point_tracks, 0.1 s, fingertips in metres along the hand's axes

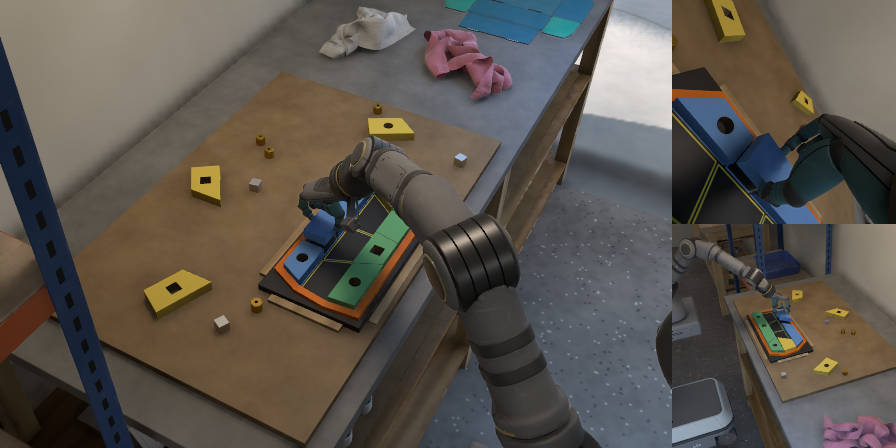R -21 -6 1284, 9 58 81, -87 -35 35, 24, tips 13 14 104, 13 63 105, 5 37 53. Base. Camera 1798, 1 -72 -69
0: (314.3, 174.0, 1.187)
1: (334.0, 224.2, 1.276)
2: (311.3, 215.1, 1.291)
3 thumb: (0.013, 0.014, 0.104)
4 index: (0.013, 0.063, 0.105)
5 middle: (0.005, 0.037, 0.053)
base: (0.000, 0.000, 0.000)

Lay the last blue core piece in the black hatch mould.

0: (314.1, 173.7, 1.189)
1: (329.9, 222.4, 1.281)
2: (315.0, 216.5, 1.291)
3 thumb: (0.014, 0.024, 0.102)
4 index: (0.014, 0.054, 0.104)
base: (0.001, -0.001, 0.000)
